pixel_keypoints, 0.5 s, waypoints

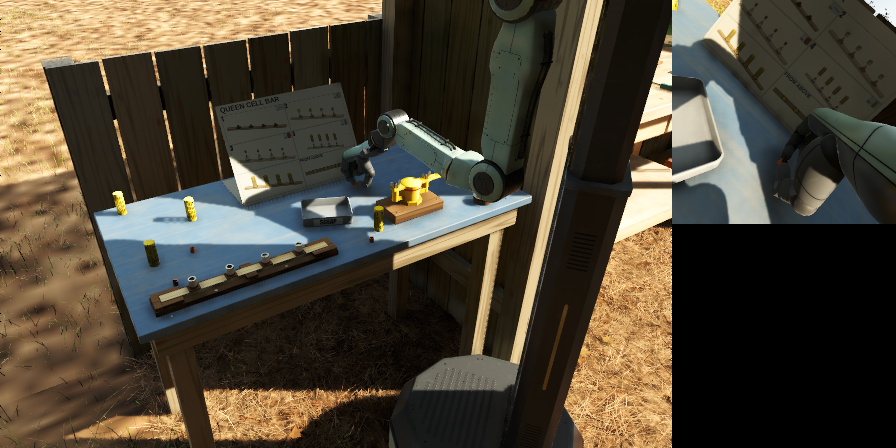R 65 -118 1652, 3 84 54, -67 -39 64, 0, tips 22 41 128, 25 68 130, 8 52 79, -14 49 71. Base. Camera 1641, -2 -85 -53

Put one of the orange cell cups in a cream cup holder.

R496387438501446439493442442t501503499i501496498m500501499r500501499 B500500500
